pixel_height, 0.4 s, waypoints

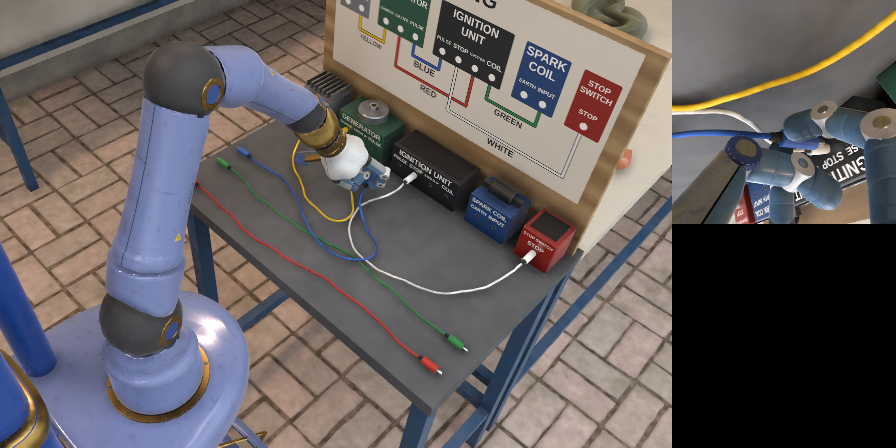R 112 879 922, 52 83 19, 57 -50 66, 19, tips 0 28 100, 12 2 131, -11 4 132. Base. Camera 910, 4 73 68, 100 -5 0

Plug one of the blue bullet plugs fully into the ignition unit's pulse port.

R376182014498492500485t500500500i490499493m510498495 B500500500
